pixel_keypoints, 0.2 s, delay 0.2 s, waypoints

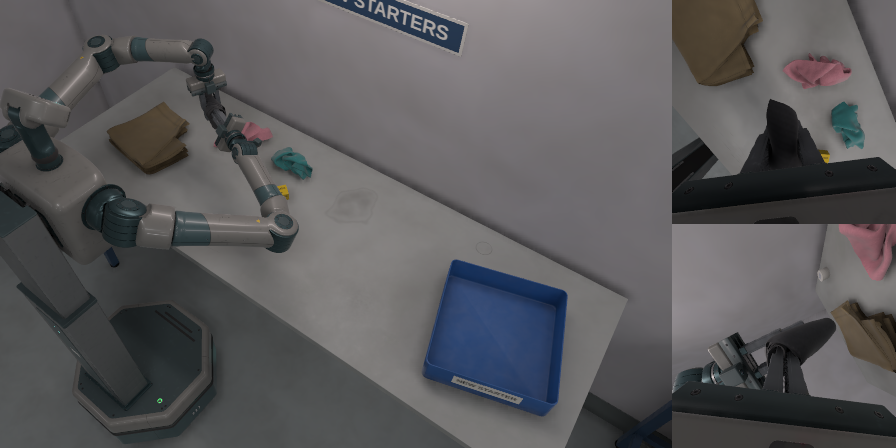R -438 -407 1913, -52 -67 53, -51 74 44, 4. L -453 -404 1964, -2 63 78, 85 -39 34, 35. Base. Camera 1565, 2 -63 -78

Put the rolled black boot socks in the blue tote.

R391358500379326501377330499 L372295500382333499371339500 B500499500
